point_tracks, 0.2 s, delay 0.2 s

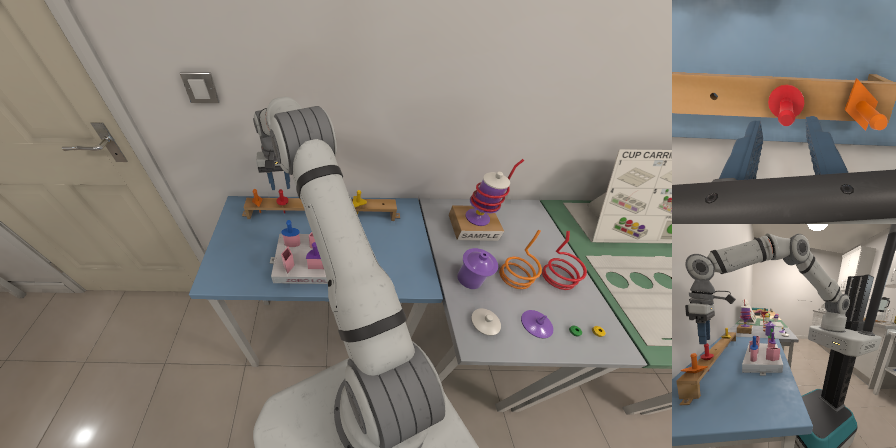R -184 -129 974, 1 67 74, -99 9 -7, 38. Base. Head -25 48. Camera 768, 0 -68 -74
0: (273.8, 153.5, 0.885)
1: (288.4, 183.4, 0.976)
2: (270.8, 184.8, 0.972)
base: (0.000, 0.000, 0.000)
head: (-0.431, 0.829)

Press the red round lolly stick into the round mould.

0: (274.7, 164.7, 0.915)
1: (288.8, 192.7, 1.006)
2: (271.7, 194.1, 1.002)
head: (-0.428, 0.829)
